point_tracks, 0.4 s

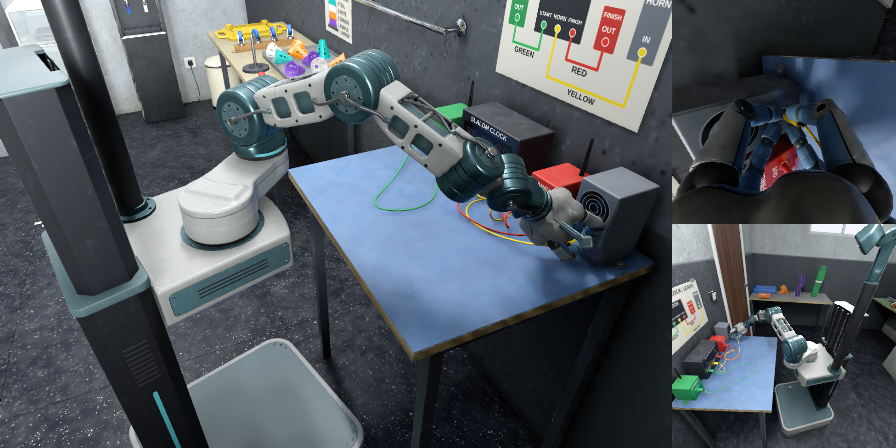R 459 23 893, 73 34 59, -67 18 72, 16, tips 0 -17 157, 18 0 158, 0 18 158, -17 0 157. Base. Camera 614, -4 -81 -58
0: (545.8, 213.3, 0.822)
1: (584.7, 233.6, 0.880)
2: (565.4, 236.5, 0.906)
3: (0.000, -0.017, 0.157)
4: (0.018, 0.000, 0.158)
5: (0.000, 0.018, 0.158)
6: (-0.017, 0.000, 0.157)
base: (0.000, 0.000, 0.000)

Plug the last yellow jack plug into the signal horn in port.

0: (547.0, 213.2, 0.823)
1: (587.6, 233.1, 0.879)
2: (565.3, 236.5, 0.909)
4: (0.024, 0.000, 0.157)
5: (0.000, 0.024, 0.157)
